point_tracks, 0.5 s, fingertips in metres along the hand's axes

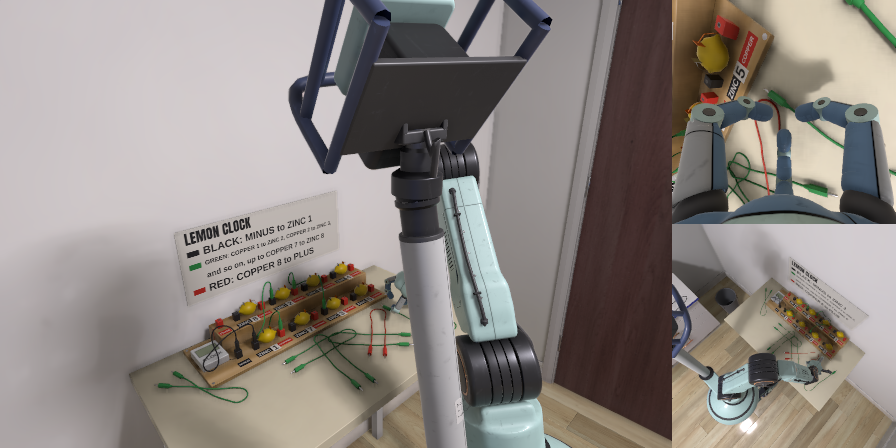R 185 250 1245, -33 67 66, 59 70 -41, 28, tips 0 -22 133, 19 11 132, -19 11 132. Base. Camera 697, -4 -94 -34
0: (411.1, 280.4, 1.165)
1: (388.8, 296.4, 1.255)
2: (398.7, 308.3, 1.235)
3 thumb: (0.000, -0.022, 0.133)
4 index: (0.019, 0.011, 0.132)
5 middle: (-0.019, 0.011, 0.132)
base: (0.000, 0.000, 0.000)

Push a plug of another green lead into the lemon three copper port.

0: (418.4, 269.0, 1.177)
1: (398.9, 283.2, 1.276)
2: (407.4, 295.6, 1.254)
4 index: (0.020, 0.011, 0.132)
